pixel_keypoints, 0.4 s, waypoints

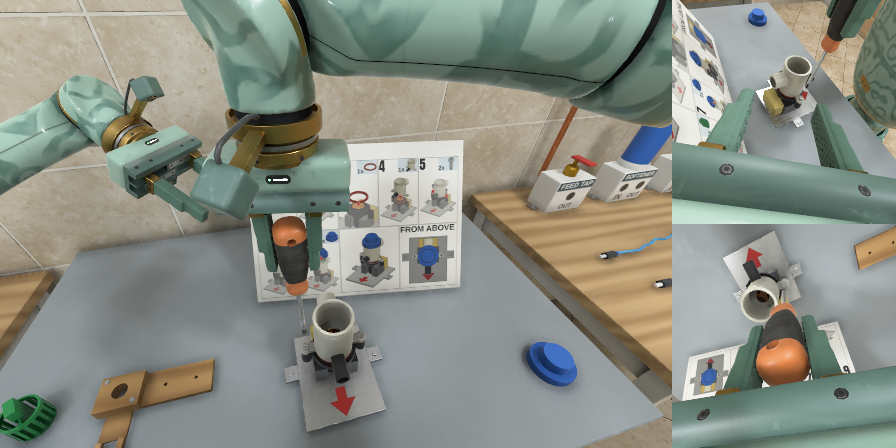R -45 35 302, 0 79 62, -100 3 -4, 33. L -169 -35 401, 82 58 2, -39 58 -72, 54. Base. Head 8 39. Camera 485, 0 -78 -63

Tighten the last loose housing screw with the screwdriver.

R446430565478571549439574549 L309388498 B500500500
